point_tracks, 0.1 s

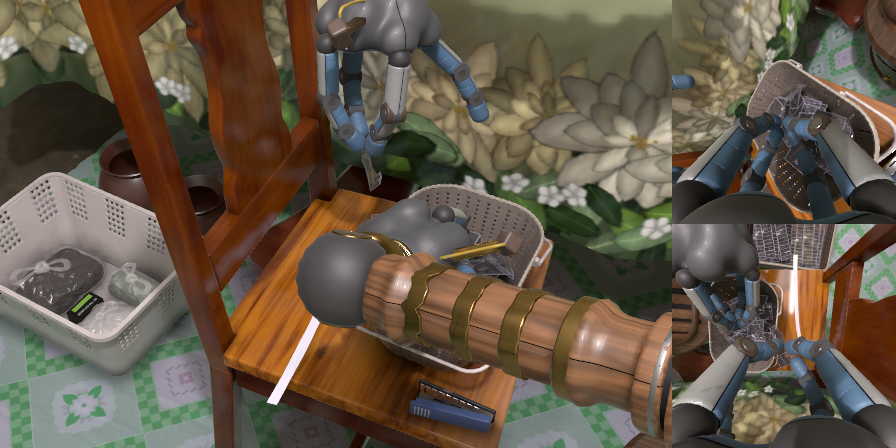R 38 -101 956, -5 87 48, -37 -47 81, 22, tips 0 -14 180, 13 2 180, 0 27 179, -140 0 160. L 128 38 963, 43 -3 90, 77 53 -35, 6, tips 0 12 180, 15 -3 181, 0 -14 180, -14 2 181. Camera 1263, -1 -73 -68
0: (376.8, 29.9, 0.898)
1: (376.2, 141.3, 0.939)
2: (361.5, 127.2, 0.972)
3: (0.000, -0.014, 0.180)
4: (0.013, 0.002, 0.180)
5: (0.000, 0.027, 0.179)
6: (-0.140, 0.000, 0.160)
10: (410.5, 263.7, 0.854)
11: (456.3, 262.5, 0.958)
12: (437.5, 249.9, 0.967)
13: (0.000, 0.012, 0.180)
14: (0.015, -0.003, 0.181)
15: (0.000, -0.014, 0.180)
16: (-0.014, 0.002, 0.181)

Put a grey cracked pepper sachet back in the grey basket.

0: (363.9, 37.9, 0.892)
1: (361.6, 148.4, 0.937)
2: (348.2, 133.6, 0.969)
3: (0.000, -0.012, 0.179)
4: (0.012, 0.000, 0.178)
6: (-0.140, 0.000, 0.161)
10: (411.6, 261.3, 0.854)
11: (453.4, 262.7, 0.960)
12: (440.5, 251.1, 0.966)
13: (0.000, 0.010, 0.179)
14: (0.010, 0.000, 0.179)
15: (0.000, -0.010, 0.179)
16: (-0.010, 0.000, 0.179)
